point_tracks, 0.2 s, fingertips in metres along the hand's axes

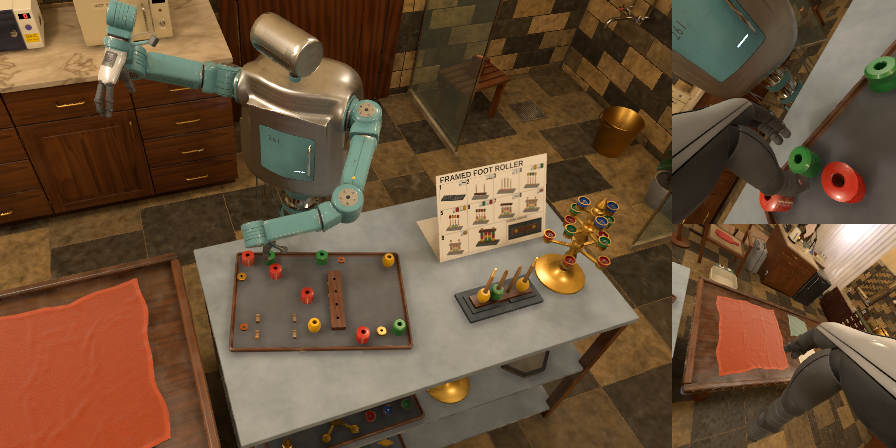R -591 -336 1533, -7 66 75, -35 69 -64, 96, tips 15 -12 123, 21 106 124, 4 106 125. L -214 82 1790, -7 66 75, -12 74 -66, 56, tips 15 -11 125, 23 -82 126, 7 -82 126. Base. Camera 2281, 7 -66 -75
0: (108.3, 61.6, 1.443)
1: (130.8, 88.7, 1.570)
2: (105.7, 112.0, 1.496)
3 thumb: (0.015, -0.012, 0.123)
4 index: (0.021, 0.106, 0.124)
5 middle: (0.004, 0.106, 0.125)
10: (266.9, 224.0, 1.700)
11: (265.5, 258.1, 1.764)
12: (270.1, 239.8, 1.815)
13 thumb: (0.015, -0.011, 0.125)
14 index: (0.023, -0.082, 0.126)
15 middle: (0.007, -0.082, 0.126)
base: (0.000, 0.000, 0.000)

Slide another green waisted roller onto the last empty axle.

10: (266.9, 224.0, 1.699)
11: (265.4, 258.1, 1.764)
12: (270.1, 239.7, 1.814)
13 thumb: (0.015, -0.011, 0.124)
